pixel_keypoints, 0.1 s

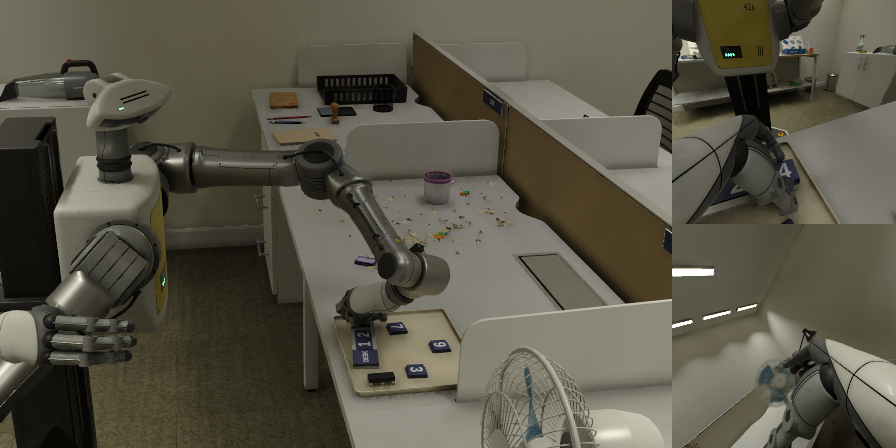R -290 134 1148, 91 3 42, 42 4 -91, 104, tips 9 -10 133, 25 112 135, 7 113 135, -11 113 131. L 58 201 1870, -3 57 82, 100 0 4, 14, tips 16 -31 123, 18 -74 124, 7 -48 73, -11 -45 65. Base. Camera 920, 1 -92 -38

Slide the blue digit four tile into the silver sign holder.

Rt500500500i500500500r500500500 L529596500536639500517639500t499506500i499496500m500501505r500501504 B500500500
